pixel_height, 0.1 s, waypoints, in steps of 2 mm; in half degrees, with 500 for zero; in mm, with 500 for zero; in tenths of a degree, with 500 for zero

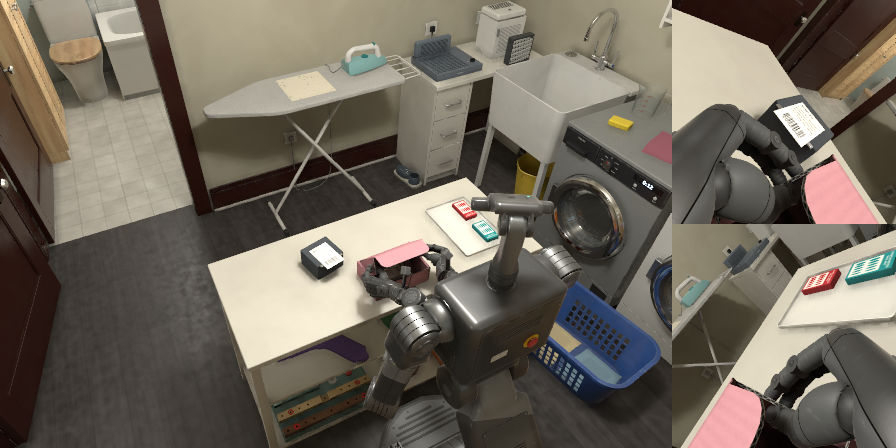R 280 1285 1237, -69 27 68, 72 9 69, 0, tips 15 39 124, 24 52 125, 7 53 125, -10 43 56, -22 42 51. L 96 1284 1150, -8 27 96, 99 -9 11, 0, tips 15 -38 124, 24 -52 125, 5 -52 124, -10 -43 56, -22 -42 51. Base. Camera 2209, -2 68 73, 100 2 0

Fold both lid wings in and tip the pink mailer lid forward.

R423250462499499499505t500496500i500502500m500503500r501499500l501499501 L372268461499501499501t502485494i498507497m500509496r500500500l501501501 B500500500
